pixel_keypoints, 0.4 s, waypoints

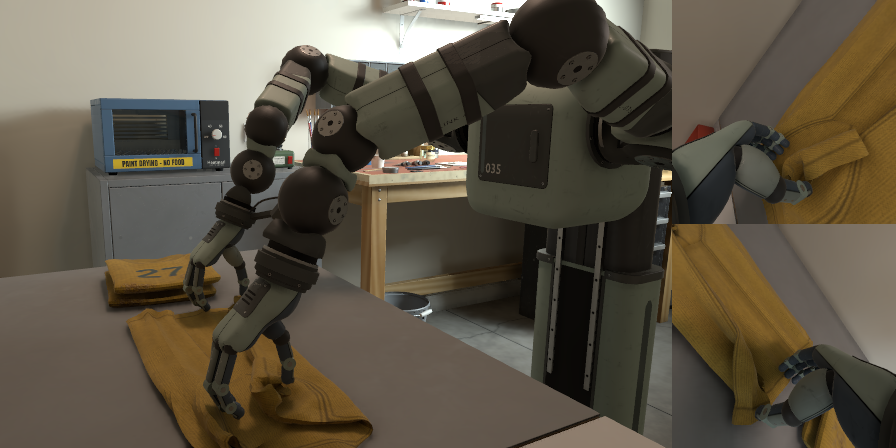R -176 113 882, 17 94 29, -85 29 -44, 51, tips 13 7 105, 18 71 105, 3 71 105, -10 71 102. L -80 169 586, 18 94 29, 85 -29 43, 50, tips 12 -8 105, 18 -71 105, 3 -70 105, -10 -71 102. Base. Camera 310, 1 -98 -19

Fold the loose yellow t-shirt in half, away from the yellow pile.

R347491477374602468325613460t500500499i500501500m500502500r500502500 L354579459391743443325766437t500501500i500499500m500499500r500499500 B500500500
